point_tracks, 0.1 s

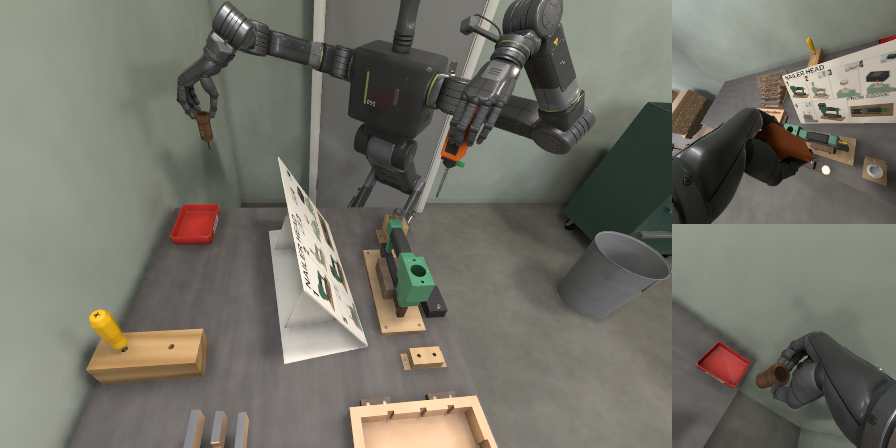R -349 -289 780, -9 73 68, -98 4 -17, 29, tips 15 23 124, 22 69 126, 4 66 125, -13 61 121, -28 63 109. L 257 -184 614, -8 73 68, 65 -48 59, 36, tips 15 -21 124, 20 -71 125, 5 -72 125, -12 -65 122, -28 -68 109. Base. Camera 675, 8 -73 -67
0: (189.6, 61.2, 0.699)
1: (210.6, 112.0, 0.784)
2: (190.6, 111.6, 0.776)
3: (0.015, 0.023, 0.124)
4: (0.022, 0.069, 0.126)
5: (0.004, 0.066, 0.125)
6: (-0.013, 0.061, 0.121)
7: (-0.028, 0.063, 0.109)
10: (484.7, 70.0, 0.533)
11: (465.6, 129.2, 0.631)
12: (454.8, 137.4, 0.598)
13: (0.015, -0.021, 0.124)
14: (0.020, -0.071, 0.125)
15: (0.005, -0.072, 0.125)
16: (-0.012, -0.065, 0.122)
17: (-0.028, -0.068, 0.109)
base: (0.000, 0.000, 0.000)

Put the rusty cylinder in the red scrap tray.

0: (188.7, 67.3, 0.705)
1: (206.4, 117.7, 0.786)
2: (192.6, 117.4, 0.781)
3: (0.016, 0.036, 0.122)
4: (0.021, 0.060, 0.124)
5: (0.005, 0.062, 0.124)
10: (485.0, 69.4, 0.532)
11: (464.3, 129.8, 0.626)
12: (456.5, 135.7, 0.601)
13: (0.018, -0.061, 0.109)
14: (0.020, -0.045, 0.116)
15: (0.005, -0.057, 0.120)
